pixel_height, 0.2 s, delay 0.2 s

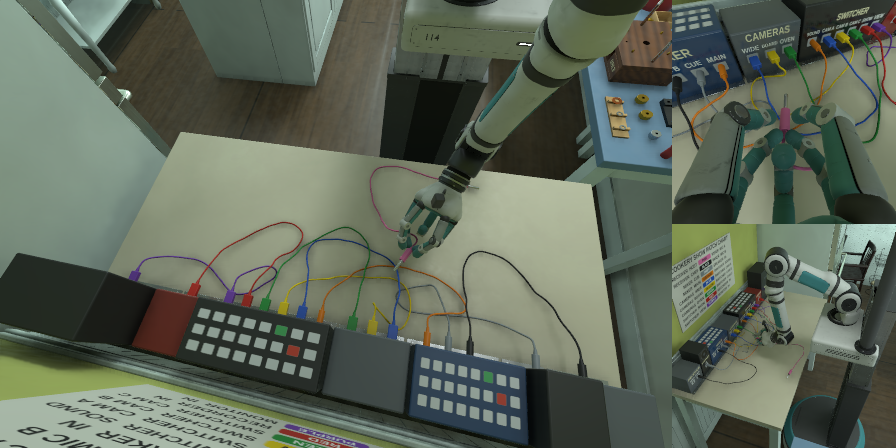R 128 646 234, -49 57 -66, -20 66 72, 23, tips 0 -28 146, 27 -9 147, 5 8 145, 12 -17 93, -8 -3 146. Base. Camera 735, -6 91 41, 100 7 0

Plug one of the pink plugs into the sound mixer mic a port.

R453272087501475499485t500500500i500500499m492492494r500500500l510506493 B500500500
